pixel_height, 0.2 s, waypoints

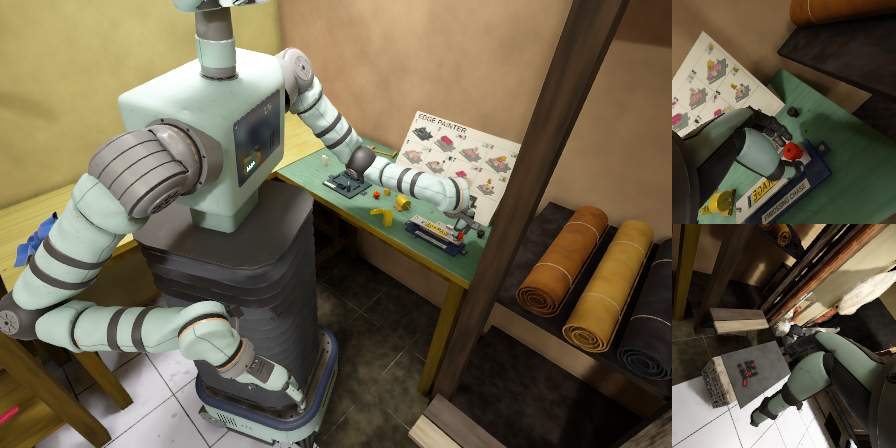R -110 660 307, 0 100 0, 95 0 -30, 81, tips 13 -10 103, 18 89 104, 3 90 105. L 345 665 757, 0 100 0, -69 0 -72, 31, tips 13 -17 104, 20 -61 106, 5 -61 106. Base. Camera 725, 0 64 77, 100 0 0

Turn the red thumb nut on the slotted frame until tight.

R275393065500500500500 L459233057500500500490t500495500i500506500m500506500 B500500500
